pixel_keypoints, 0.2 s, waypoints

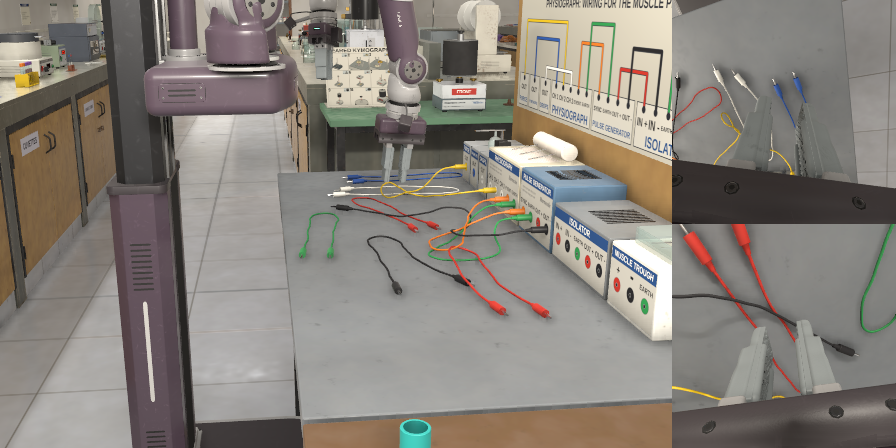R 120 -101 1576, -10 93 36, -98 -2 -20, 24. L -30 -380 1942, 1 100 9, 34 -9 94, 24. Base. Camera 1217, -1 -96 -28

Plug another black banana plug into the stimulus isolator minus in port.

R543339526542421529525423520 L487205500490277500484275500 B500500500
